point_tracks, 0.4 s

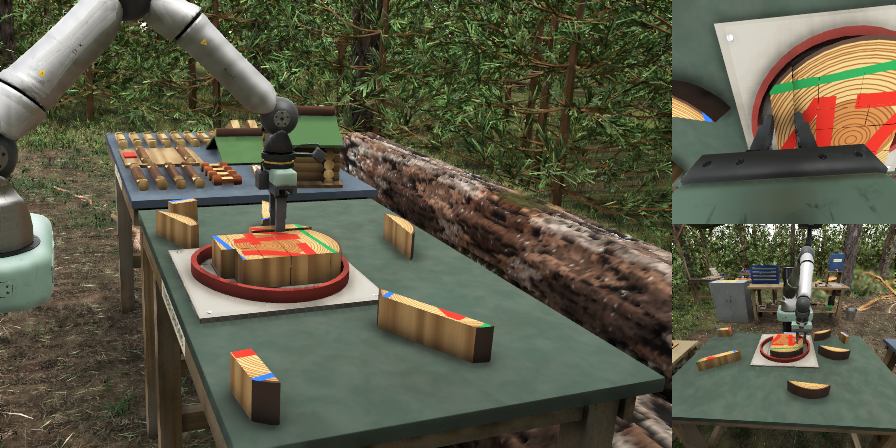R -122 -1 1481, -4 96 27, 36 27 -89, 29. Base. Camera 497, 4 -96 -28
0: (277.4, 166.0, 1.449)
1: (273.2, 219.3, 1.503)
2: (279.8, 225.6, 1.460)
base: (0.000, 0.000, 0.000)

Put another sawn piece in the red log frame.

0: (277.4, 166.0, 1.449)
1: (272.2, 218.4, 1.510)
2: (280.9, 226.6, 1.453)
